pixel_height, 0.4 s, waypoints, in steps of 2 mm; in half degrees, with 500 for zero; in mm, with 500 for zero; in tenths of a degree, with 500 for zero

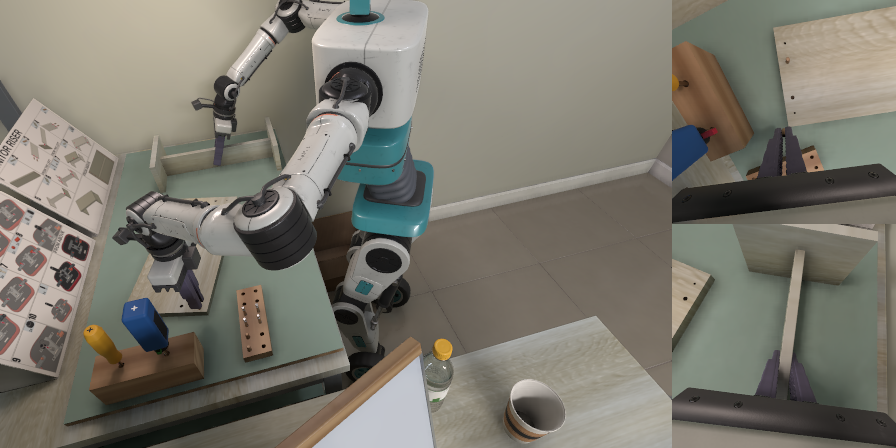R -442 735 1110, -34 94 -9, -27 0 96, 16. L -333 686 486, 1 100 0, -1 0 100, 6. Base. Camera 1534, -3 69 72, 100 4 0

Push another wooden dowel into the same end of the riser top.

R216159399499500499484 L169294418500500501494 B500500500
